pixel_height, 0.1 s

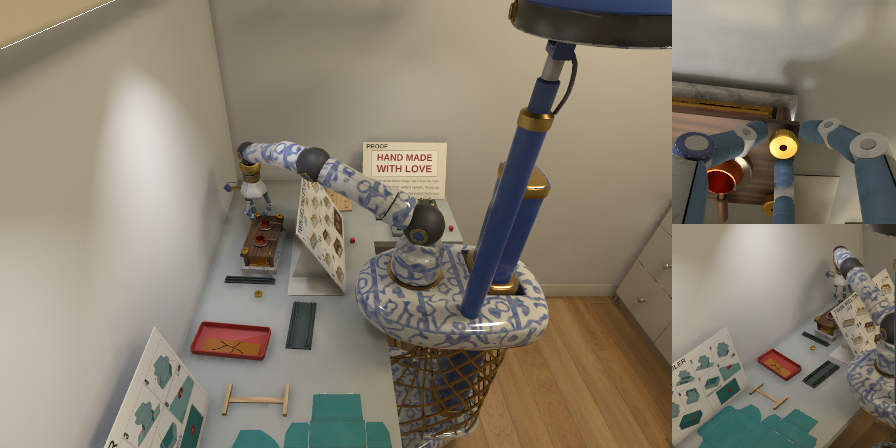R -280 891 1185, 0 100 0, 44 0 90, 33, tips 0 -24 147, 22 12 147, -21 12 147. Base. Camera 993, 1 62 78, 100 -1 0

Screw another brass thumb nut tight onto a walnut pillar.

R256212101500446500499t500500500i500500500m500500500 B500500500
